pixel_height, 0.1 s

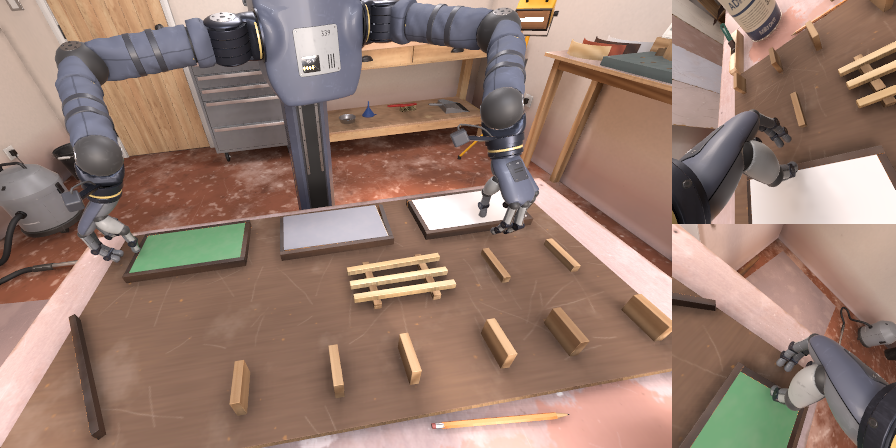R -494 439 486, 25 97 3, -96 25 -13, 31, tips 15 24 124, 24 70 125, 6 70 125, -10 40 66, -21 39 60. L 302 419 507, -8 98 19, -38 -21 90, 31, tips 15 -24 124, 24 -70 126, 6 -70 125, -10 -40 66, -22 -39 60. Base. Camera 482, -4 63 78, 100 6 0

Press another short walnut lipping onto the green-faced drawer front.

R123250043500500505499t500500500i500500500r500500500l499500500 L490219063500500500499t500499500i500500500m499500500r500500500l500500499 B500500500
